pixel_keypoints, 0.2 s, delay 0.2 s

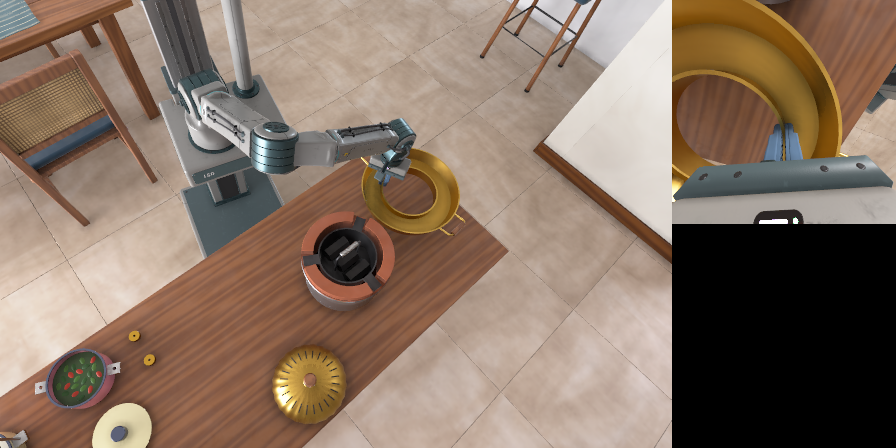R 148 -134 1243, -7 44 90, -92 -39 11, 3. Base. Camera 1143, 7 -45 -89

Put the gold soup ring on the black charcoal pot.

R555387421550426428545425426 B500500500
